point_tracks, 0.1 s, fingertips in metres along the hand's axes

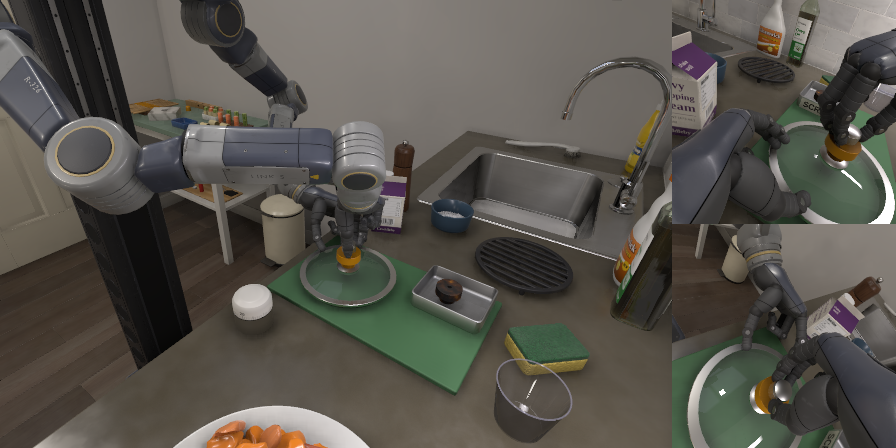R 23 37 668, -2 86 51, 12 -50 86, 18, tips 15 30 124, 24 63 125, 7 64 125, -10 40 63, -21 39 57. L 7 40 757, 15 92 -36, -99 13 -7, 60, tips 19 -11 125, 24 -85 126, 9 -86 124, -9 -40 65, -21 -39 59. Base. Camera 461, 2 -86 -52
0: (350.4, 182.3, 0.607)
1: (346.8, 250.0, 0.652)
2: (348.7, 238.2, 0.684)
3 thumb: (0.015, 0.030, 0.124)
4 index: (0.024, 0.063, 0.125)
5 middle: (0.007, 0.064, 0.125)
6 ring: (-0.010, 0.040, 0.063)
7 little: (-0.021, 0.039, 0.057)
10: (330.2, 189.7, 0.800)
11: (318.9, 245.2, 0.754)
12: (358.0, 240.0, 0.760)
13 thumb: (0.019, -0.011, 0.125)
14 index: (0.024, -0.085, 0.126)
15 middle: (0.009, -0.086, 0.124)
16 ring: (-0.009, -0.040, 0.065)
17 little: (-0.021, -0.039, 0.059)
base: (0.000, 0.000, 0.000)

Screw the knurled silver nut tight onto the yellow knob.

0: (350.5, 182.7, 0.607)
1: (344.8, 247.4, 0.660)
2: (350.5, 241.1, 0.677)
3 thumb: (0.017, 0.042, 0.121)
4 index: (0.022, 0.056, 0.123)
5 middle: (0.006, 0.057, 0.122)
6 ring: (-0.010, 0.040, 0.061)
7 little: (-0.020, 0.040, 0.054)
10: (330.6, 191.9, 0.803)
11: (318.7, 247.6, 0.758)
12: (358.4, 242.6, 0.765)
13 thumb: (0.015, -0.009, 0.125)
14 index: (0.024, -0.086, 0.126)
15 middle: (0.006, -0.086, 0.125)
16 ring: (-0.009, -0.040, 0.064)
